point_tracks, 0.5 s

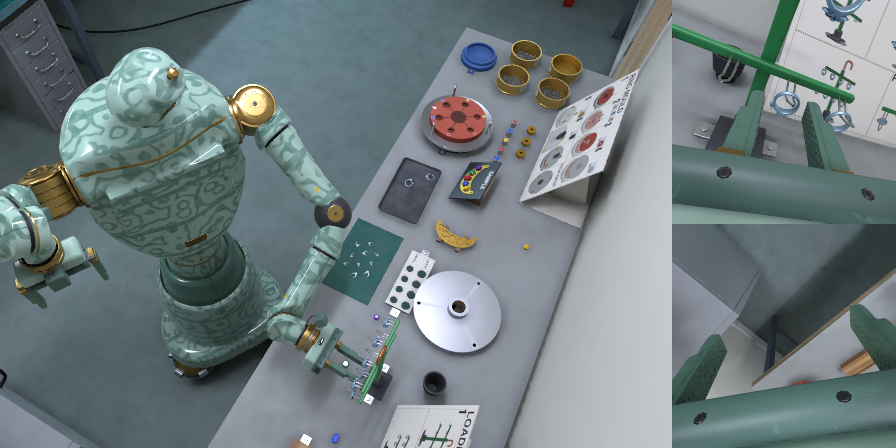R -504 121 1095, -1 52 86, 87 -42 26, 110. L 50 346 1357, 85 52 -8, -46 66 -59, 35. Base. Camera 1454, 1 -52 -86
0: (45.4, 257.2, 0.993)
1: (37.9, 301.8, 1.078)
2: (105.0, 271.3, 1.112)
10: (313.1, 341.7, 1.367)
11: (350.9, 378.2, 1.340)
12: (361.0, 359.3, 1.373)
base: (0.000, 0.000, 0.000)

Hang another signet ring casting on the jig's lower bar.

0: (45.3, 257.0, 0.993)
1: (37.8, 301.7, 1.078)
2: (104.9, 271.3, 1.113)
10: (307.7, 305.2, 1.385)
11: (343.4, 342.2, 1.368)
12: (348.2, 329.8, 1.418)
